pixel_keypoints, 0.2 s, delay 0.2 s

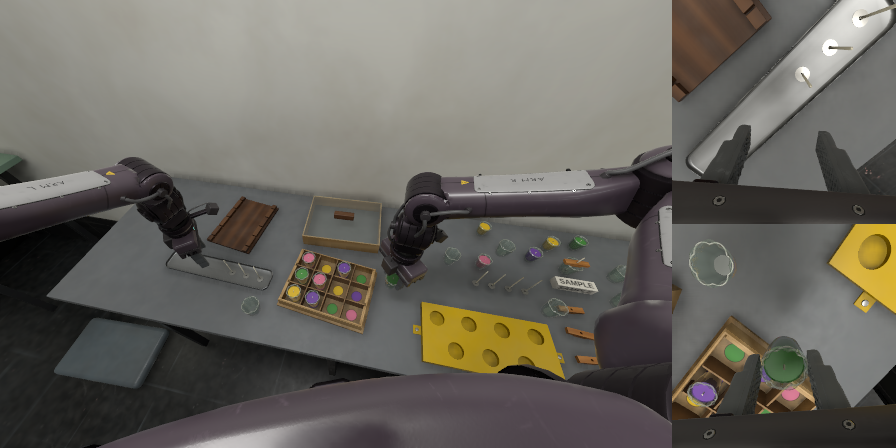R 151 140 631, 0 62 79, 46 70 -55, 40. L -382 86 691, 0 62 79, 45 70 -55, 58. Base. Head -9 52. Camera 1566, 0 -62 -79

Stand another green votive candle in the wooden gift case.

R526556474517578475527604481 L345506500 B500500500 E500500
